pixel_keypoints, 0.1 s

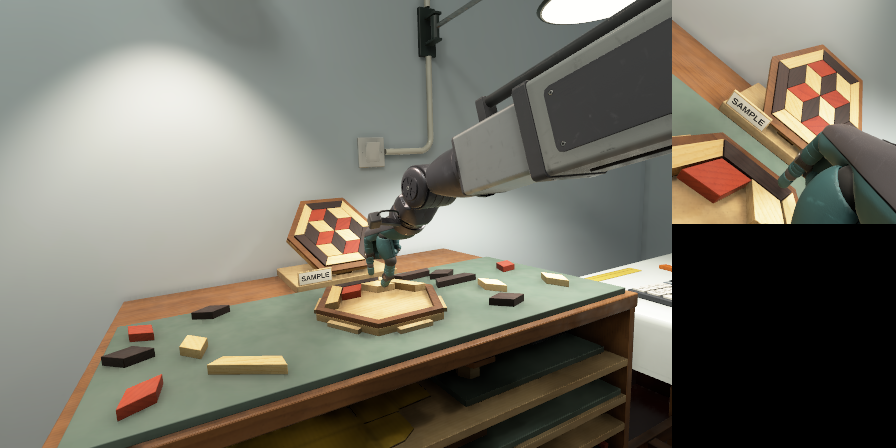R 82 99 687, -3 95 31, -39 -30 87, 19, tips 15 18 122, 16 71 123, 7 33 71, -7 28 65, -17 31 57. Base. Camera 1077, -6 -99 -13

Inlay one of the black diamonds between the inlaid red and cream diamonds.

R531479494535575482521559501t500493500i500512500m500502508r499502509l500500507 B500500500
